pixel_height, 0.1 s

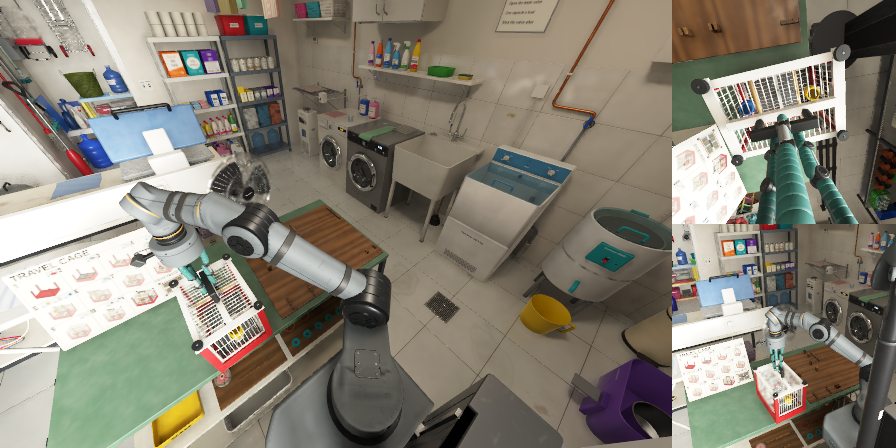R -393 577 385, 0 100 0, 95 0 -32, 27. Base. Camera 847, 0 66 75, 100 0 0

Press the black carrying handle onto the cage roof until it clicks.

R204283265500500500474 B500500500
